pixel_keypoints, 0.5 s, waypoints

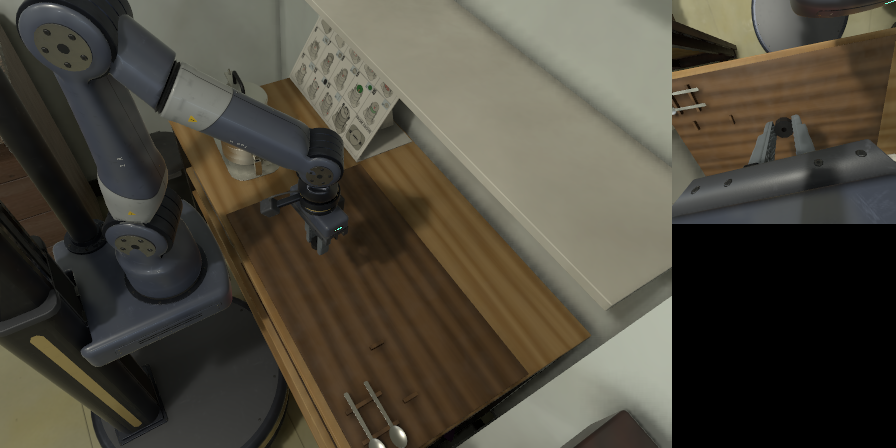R -35 34 856, -5 59 80, -60 -66 45, 25. Base. Camera 907, 7 -59 -80

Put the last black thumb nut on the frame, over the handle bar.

R452353534457427538451418524 B500500500
